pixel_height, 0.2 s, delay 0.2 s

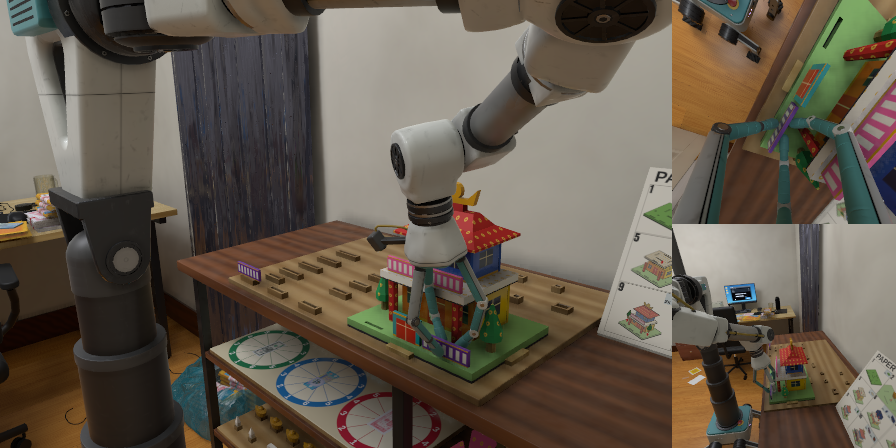R 149 383 724, 14 98 12, 76 -19 63, 19, tips 0 -16 199, 14 8 200, -14 8 200. Base. Camera 432, -1 26 97, 100 4 0

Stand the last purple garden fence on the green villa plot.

R438316094500500500503t500498500i502501500m500501499
